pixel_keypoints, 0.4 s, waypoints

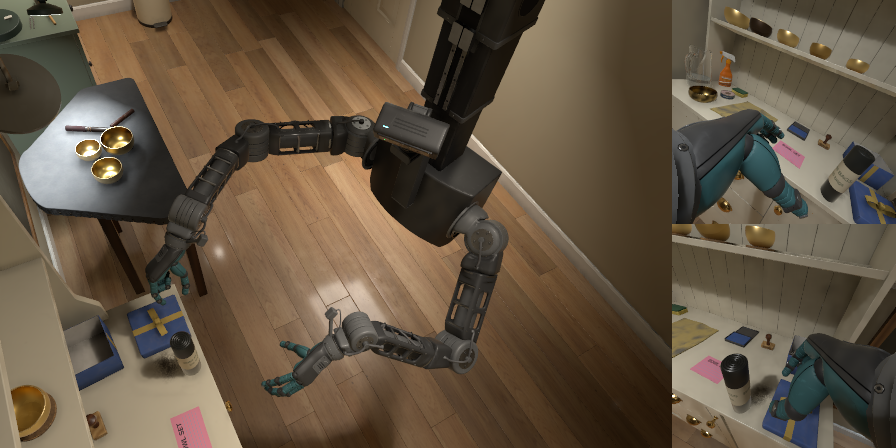R -410 180 1250, 13 82 55, -84 39 -38, 26, tips 15 18 124, 15 75 126, 6 44 75, -10 40 66. L -146 342 1207, -85 10 52, 29 -73 62, 96, tips 15 9 124, 21 -102 125, 4 -103 125, -13 -103 122. Base. Camera 1379, 9 -57 -82

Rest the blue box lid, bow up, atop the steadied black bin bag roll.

R299569569324618558305630558t500500501i500500500m500500500r500500500 L425707570389671544375735550t500501500i500500500m500500500 B500500500
